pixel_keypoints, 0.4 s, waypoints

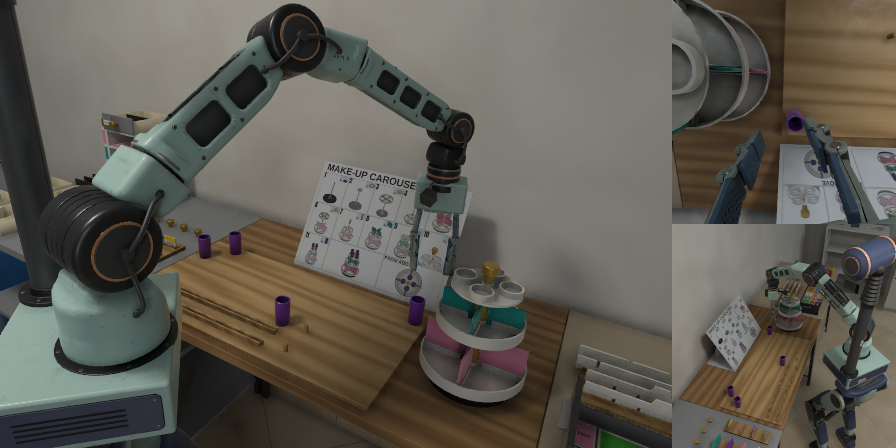R 198 78 980, -5 92 39, -97 -13 20, 54. Base. Camera 639, 5 -91 -40

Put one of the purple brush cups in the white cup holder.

R589514552599589558566587541
